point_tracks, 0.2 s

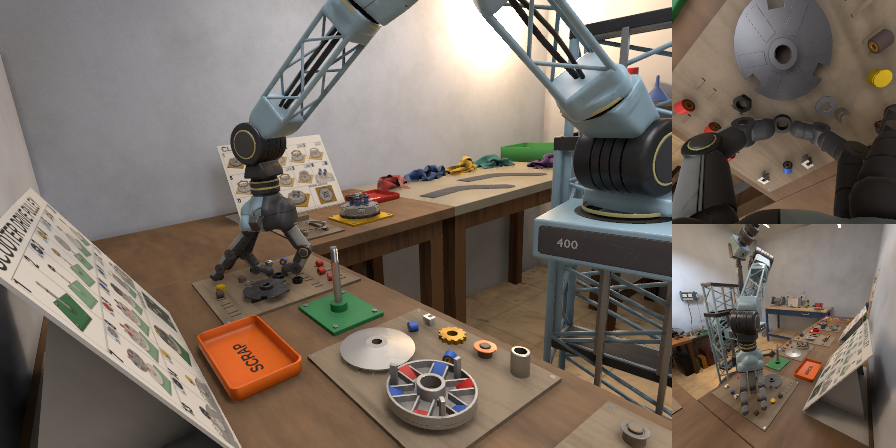R -126 106 855, 9 96 26, -98 4 18, 18, tips 0 -23 159, 30 125 157, 0 18 161, -30 125 157. Base. Camera 321, -9 -96 -26
0: (268.6, 218.6, 0.824)
1: (284.6, 272.4, 0.852)
2: (267.8, 272.8, 0.858)
3: (0.000, -0.023, 0.159)
4: (0.030, 0.125, 0.157)
5: (0.000, 0.018, 0.161)
6: (-0.030, 0.125, 0.157)
base: (0.000, 0.000, 0.000)

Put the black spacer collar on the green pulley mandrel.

0: (268.7, 219.0, 0.824)
1: (281.3, 272.8, 0.853)
2: (271.2, 273.0, 0.857)
3: (0.000, -0.015, 0.154)
4: (0.030, 0.118, 0.163)
5: (0.000, 0.005, 0.153)
6: (-0.030, 0.118, 0.163)
